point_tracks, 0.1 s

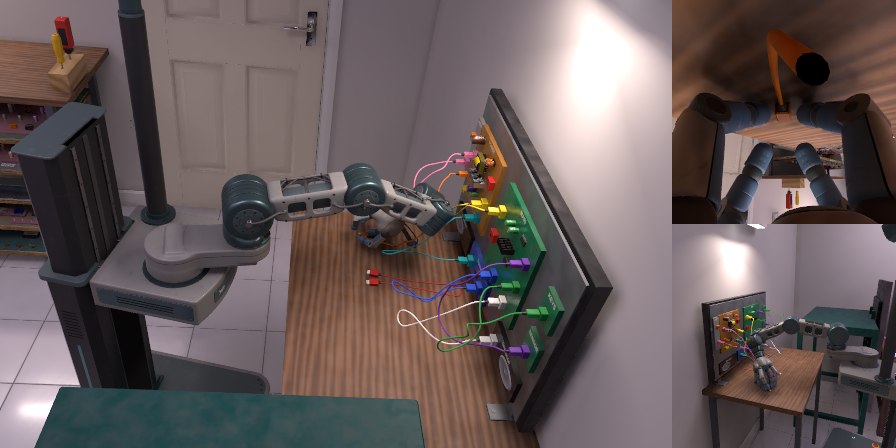R 82 15 1658, -59 30 75, -81 -27 -52, 41, tips 0 -30 158, 30 0 158, 0 29 157, -30 0 158. Base. Camera 1068, 9 -78 -62
0: (390.0, 215.4, 1.567)
1: (371.0, 230.7, 1.674)
2: (354.8, 225.2, 1.642)
3: (0.000, -0.030, 0.158)
4: (0.030, 0.000, 0.158)
5: (0.000, 0.029, 0.157)
6: (-0.030, 0.000, 0.158)
base: (0.000, 0.000, 0.000)

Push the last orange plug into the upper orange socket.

0: (390.0, 216.4, 1.569)
1: (368.7, 231.1, 1.670)
2: (357.5, 227.2, 1.649)
3: (0.000, -0.022, 0.158)
4: (0.024, 0.000, 0.158)
5: (0.000, 0.021, 0.157)
6: (-0.024, 0.000, 0.158)
